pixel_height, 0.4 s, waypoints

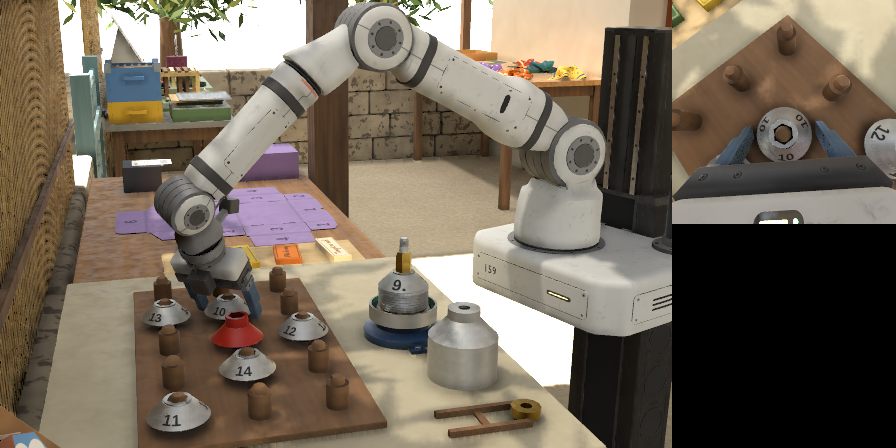R -177 489 1254, 19 87 46, 92 0 -38, 89. Camera 511, 0 27 96, 100 1 0

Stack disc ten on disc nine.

R227305021500500500477
